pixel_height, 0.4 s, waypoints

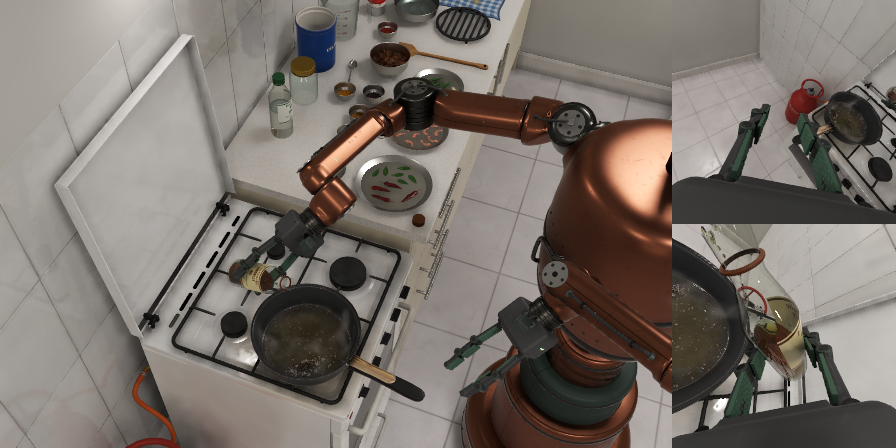R -186 1409 979, -72 56 -41, -62 -78 3, 56. L 246 1287 675, -71 64 -29, -38 0 93, 50. Camera 1529, 0 78 63, 100 0 0

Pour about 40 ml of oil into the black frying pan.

R266254129475528491495 L463373243
